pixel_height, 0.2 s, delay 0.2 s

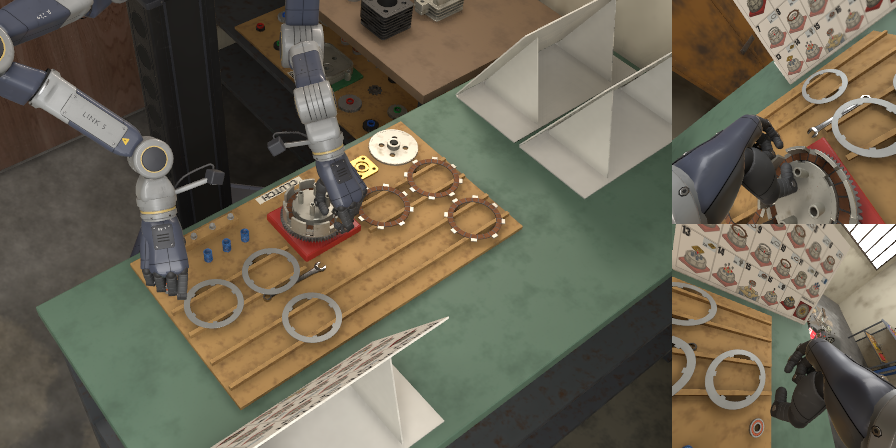R -232 1211 878, 0 100 0, 22 0 -98, 13, tips 17 27 107, 17 67 108, 6 43 75, -10 40 66, -22 40 59. L 33 1234 1051, -10 99 0, -60 -6 80, 13, tips 17 -28 106, 17 -67 108, 6 -43 74, -10 -41 63, -21 -39 57. Base. Camera 1303, 3 76 65, 100 -3 0

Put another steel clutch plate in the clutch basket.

R180287086499523501501t500499500i500500500m500500500r500500500l500500500 L332211098500500500501t500501500i500500500m500500500r500501502l501500502 B500500500
